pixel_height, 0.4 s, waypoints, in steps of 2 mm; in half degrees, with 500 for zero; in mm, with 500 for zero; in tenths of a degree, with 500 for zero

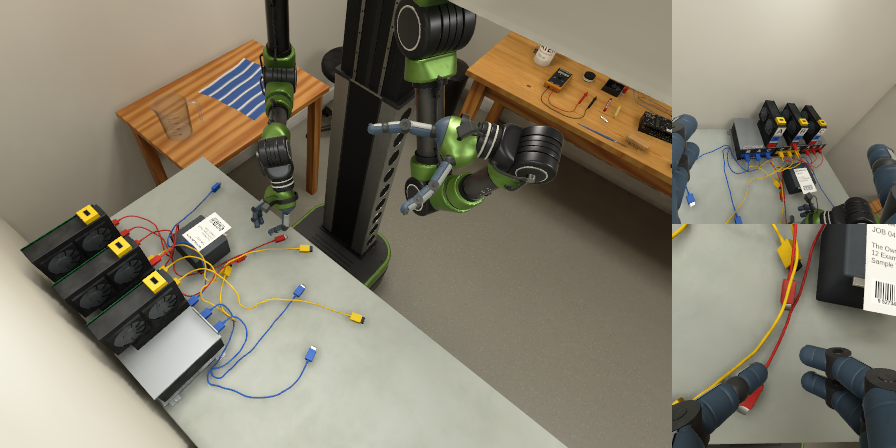R -129 986 641, -39 89 -24, -83 -23 50, 25, tips 0 -21 145, 12 20 146, -12 20 147. L 134 509 461, -91 29 -29, -38 -34 86, 126, tips 0 75 145, 12 -74 147, -12 -74 147. Base. Camera 1934, 6 83 55, 100 -7 0

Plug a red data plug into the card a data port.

R276231454516565446499t500500500i500500500m500499500 L392166713500500500500 B500500500
